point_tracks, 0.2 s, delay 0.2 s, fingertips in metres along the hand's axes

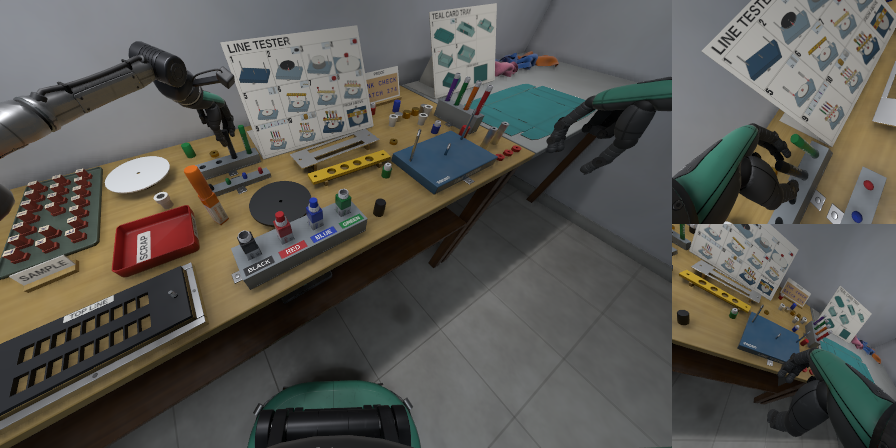R 409 -119 387, -1 63 78, -23 -76 61, 47, tips 15 16 125, 24 77 125, 6 78 125, -9 41 66, -21 39 60. L -299 -238 610, -1 63 78, 3 78 -63, 32, tips 15 -23 124, 23 -70 125, 7 -70 125, -10 -40 66, -21 -39 60. Base. Camera 426, 1 -63 -78
0: (648.2, 74.3, 0.294)
1: (590.0, 165.5, 0.367)
2: (556.0, 143.3, 0.408)
3 thumb: (0.015, 0.016, 0.125)
4 index: (0.024, 0.077, 0.125)
5 middle: (0.006, 0.078, 0.125)
6 ring: (-0.009, 0.041, 0.066)
7 little: (-0.021, 0.039, 0.060)
10: (205.6, 87.1, 0.516)
11: (222.5, 140.9, 0.594)
12: (227.8, 130.6, 0.626)
13 thumb: (0.015, -0.023, 0.124)
14 index: (0.023, -0.070, 0.125)
15 middle: (0.007, -0.070, 0.125)
16 ring: (-0.010, -0.040, 0.066)
17 little: (-0.021, -0.039, 0.060)
base: (0.000, 0.000, 0.000)

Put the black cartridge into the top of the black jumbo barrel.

0: (648.2, 74.4, 0.294)
1: (589.9, 165.5, 0.367)
2: (556.1, 143.4, 0.408)
3 thumb: (0.015, 0.015, 0.125)
5 middle: (0.006, 0.077, 0.125)
6 ring: (-0.009, 0.041, 0.067)
10: (212.6, 104.5, 0.547)
11: (227.9, 153.5, 0.624)
12: (232.6, 143.1, 0.657)
16 ring: (-0.010, -0.040, 0.065)
